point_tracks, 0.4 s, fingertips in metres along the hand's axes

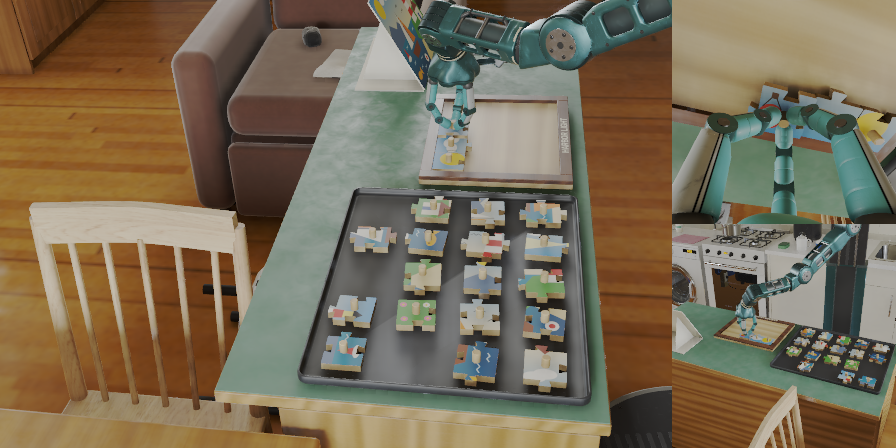R 233 -204 1719, 8 82 57, -42 55 -72, 8, tips 0 -12 151, 10 6 152, -11 6 151. Base. Camera 879, -7 -82 -57
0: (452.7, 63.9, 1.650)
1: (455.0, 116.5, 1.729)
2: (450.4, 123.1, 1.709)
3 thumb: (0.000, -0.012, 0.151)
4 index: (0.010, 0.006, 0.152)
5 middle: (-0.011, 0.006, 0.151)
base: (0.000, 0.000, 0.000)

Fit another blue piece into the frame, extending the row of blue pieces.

0: (452.8, 67.3, 1.654)
1: (454.4, 120.6, 1.730)
2: (451.1, 125.3, 1.716)
3 thumb: (0.000, -0.009, 0.150)
4 index: (0.007, 0.003, 0.150)
5 middle: (-0.008, 0.004, 0.150)
